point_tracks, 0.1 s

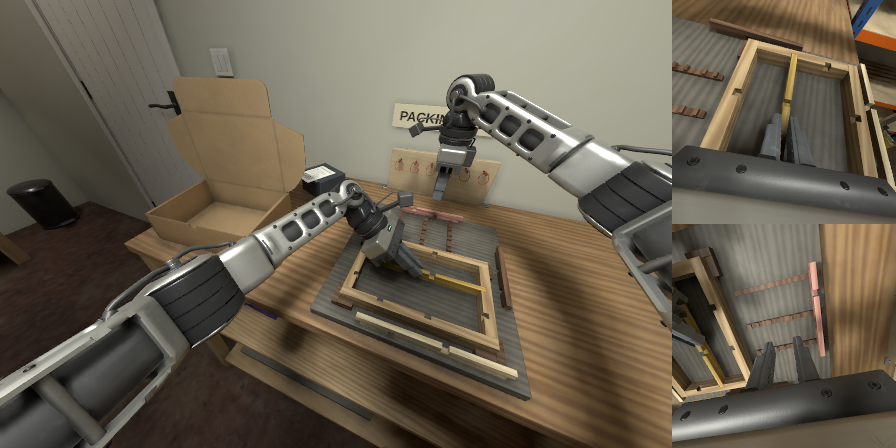R 247 -77 543, 0 79 61, 39 -56 73, 24. L 167 92 470, 72 68 14, -40 56 -72, 9. Base. Camera 411, 0 -79 -61
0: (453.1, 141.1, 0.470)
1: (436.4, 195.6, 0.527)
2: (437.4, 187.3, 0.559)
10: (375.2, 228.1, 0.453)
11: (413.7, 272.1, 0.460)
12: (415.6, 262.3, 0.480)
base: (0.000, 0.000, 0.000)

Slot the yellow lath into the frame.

0: (453.0, 141.4, 0.471)
1: (436.3, 195.8, 0.528)
2: (437.4, 187.5, 0.560)
10: (375.4, 228.1, 0.453)
11: (413.2, 273.9, 0.457)
12: (415.7, 260.6, 0.486)
